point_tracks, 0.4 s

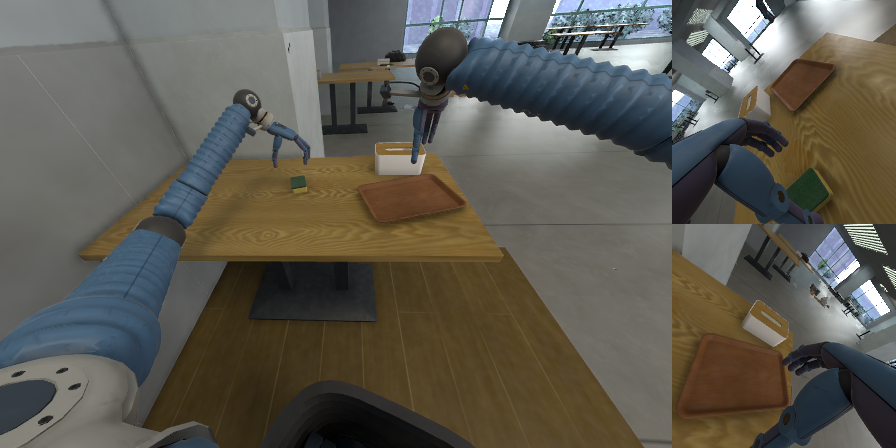R 226 -207 618, 6 75 66, 39 -62 68, 116, tips 15 -27 139, 23 111 142, 6 111 142, -11 111 137. L -177 -238 869, 6 75 66, -98 16 -10, 98, tips 15 15 141, 23 -97 142, 6 -98 142, -11 -98 138. Camera 533, -6 -75 -66
0: (426.1, 99.6, 0.539)
1: (413.2, 158.6, 0.572)
2: (420.1, 138.9, 0.664)
3: (0.015, -0.027, 0.139)
4: (0.023, 0.111, 0.142)
5: (0.006, 0.111, 0.142)
6: (-0.011, 0.111, 0.137)
10: (283.0, 130.1, 0.790)
11: (274.2, 163.7, 0.863)
12: (304.7, 159.6, 0.875)
13: (0.015, 0.015, 0.141)
14: (0.023, -0.097, 0.142)
15: (0.006, -0.098, 0.142)
16: (-0.011, -0.098, 0.138)

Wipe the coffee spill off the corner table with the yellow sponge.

0: (426.1, 99.8, 0.540)
1: (413.3, 158.7, 0.573)
2: (420.1, 139.0, 0.665)
10: (281.9, 128.6, 0.779)
11: (273.1, 163.0, 0.852)
12: (304.0, 158.7, 0.864)
14: (0.023, -0.098, 0.142)
16: (-0.011, -0.099, 0.138)
